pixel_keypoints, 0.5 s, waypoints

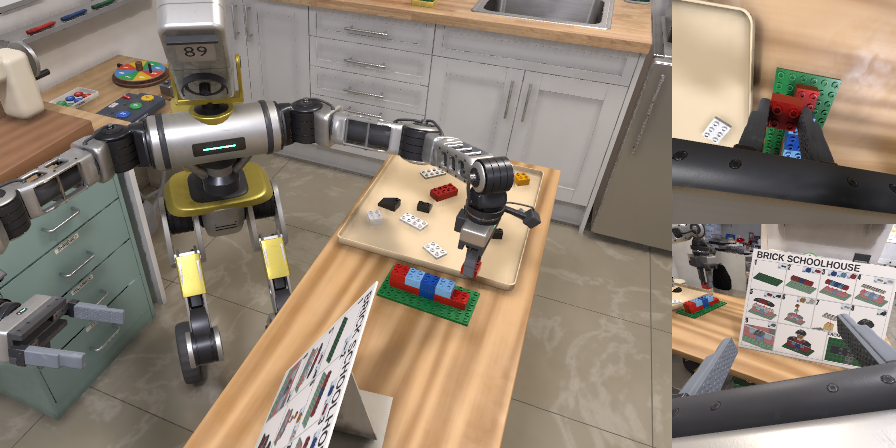R -334 158 780, 99 12 -3, -7 32 -95, 110. L 267 80 1092, -1 79 62, -48 54 -70, 31. Base. Camera 818, 1 -79 -61

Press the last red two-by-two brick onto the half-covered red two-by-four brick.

R179649500 L636521498625597507628587488 B500500500
